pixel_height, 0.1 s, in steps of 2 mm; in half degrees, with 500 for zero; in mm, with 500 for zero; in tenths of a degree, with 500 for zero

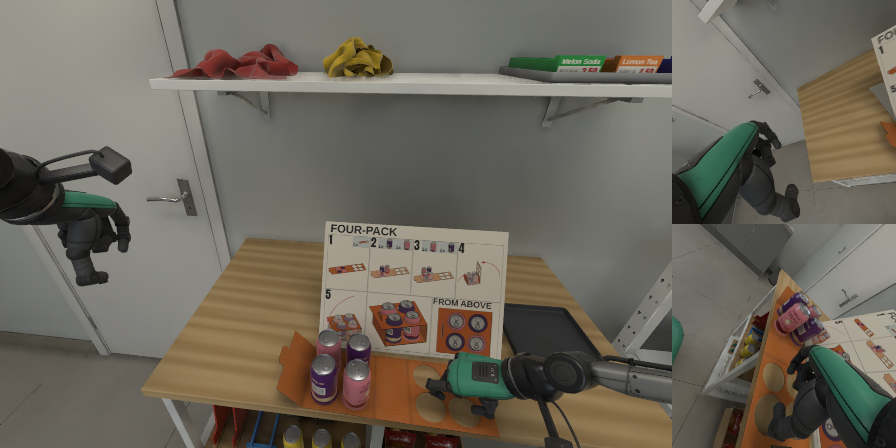R 226 569 308, -1 99 16, -93 -6 37, 28, tips 16 17 107, 16 77 108, 6 44 74, -10 40 66, -21 39 59. L -315 263 336, 0 100 -1, 21 -1 -98, 37, tips 15 -11 112, 15 -82 113, 6 -43 74, -10 -41 66, -21 -39 59. Base. Camera 1467, 0 50 86, 100 0 0

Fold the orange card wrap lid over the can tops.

R468403447494489499499t500500500i500501500m500500500r500500500l499500499 L114264602500500500501t499500499i500500500m500500500r500500500l500500500 B500500500
